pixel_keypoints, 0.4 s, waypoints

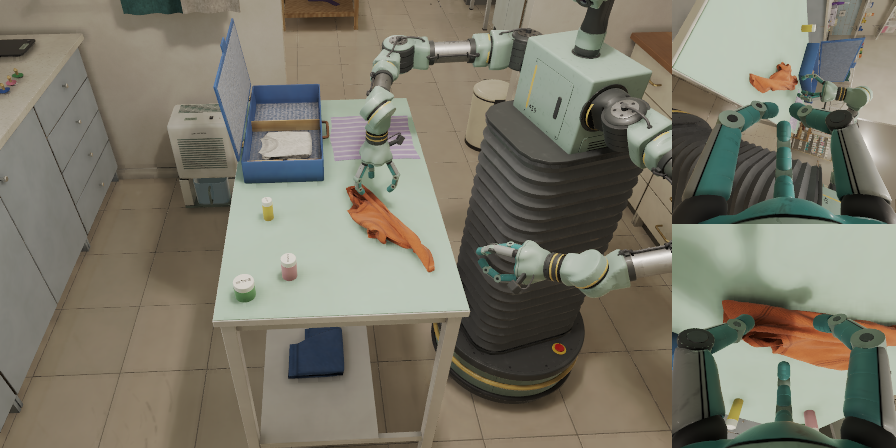R 111 -115 1549, 1 75 66, 13 66 -74, 75, tips 0 -46 147, 39 22 146, -39 23 146. L 343 72 1236, -71 -12 70, -57 -48 -66, 16, tips 0 16 147, 14 -8 147, -13 -8 146. Base. Camera 1855, -1 -75 -66

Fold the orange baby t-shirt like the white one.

R532404536528441532533467537t500500500i501500500m500500501 L697558500645541502649549498i500500500m500500500 B500500500
